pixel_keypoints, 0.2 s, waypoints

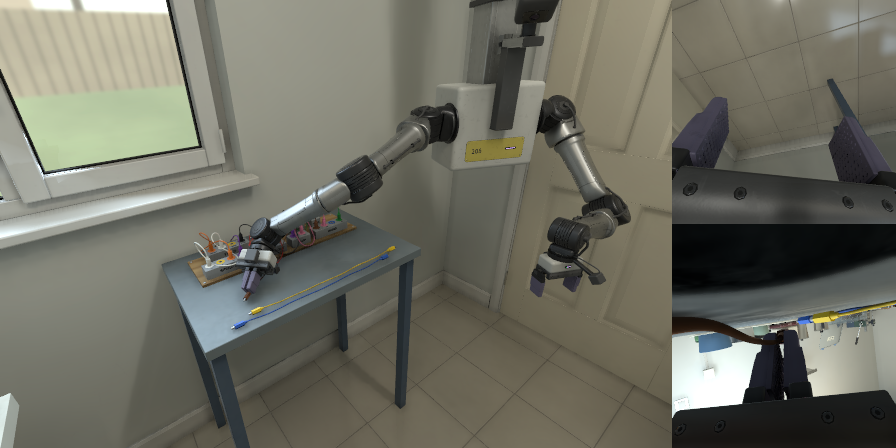R -238 173 918, -17 84 -51, 97 5 -23, 5. L 619 181 955, 5 90 43, -99 11 -12, 94. Base. Camera 1371, -5 -90 -43

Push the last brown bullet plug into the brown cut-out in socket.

R425511500412568502417568505 L724539500 B500500500
